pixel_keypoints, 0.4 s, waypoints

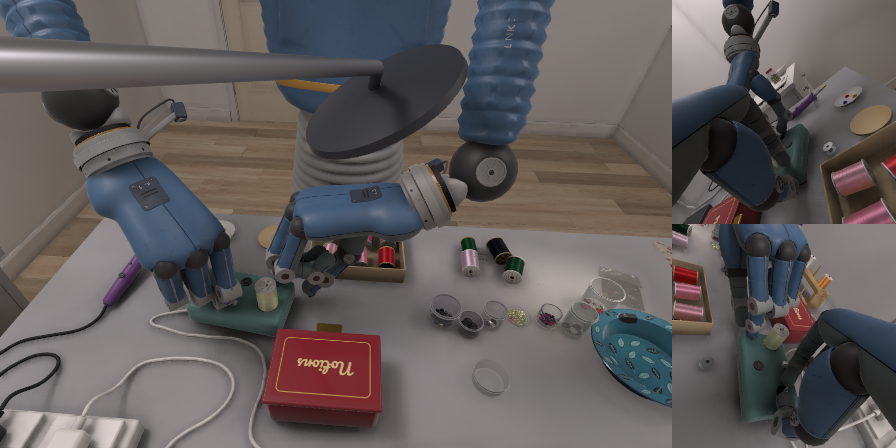R -199 107 576, 0 79 61, 72 43 -55, 1, tips 28 56 176, 32 95 178, 11 71 102, -19 68 90. L -60 86 588, -42 78 47, 91 32 28, 7, tips 27 -51 198, 29 -98 200, 11 -70 120, -18 -64 106. Camera 501, 1 -77 -64

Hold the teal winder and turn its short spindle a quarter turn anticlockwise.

R349515498368600495376605505t502505498i501496498m500500500r500500500 L492493505468584504456579506t500500500i500500500m500500499r500500499
